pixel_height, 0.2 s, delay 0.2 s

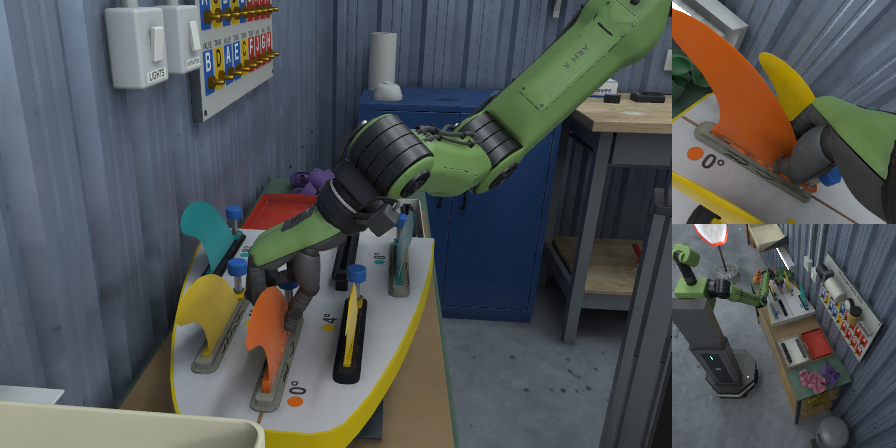R -56 345 586, -4 100 3, -99 -5 9, 0, tips 15 40 124, 24 55 126, 6 53 125, -10 42 56. Base. Camera 485, 0 36 93, 100 -1 0

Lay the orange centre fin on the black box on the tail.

R281300164501501501500t508547467i492471484m498477484r500499500 B500500500
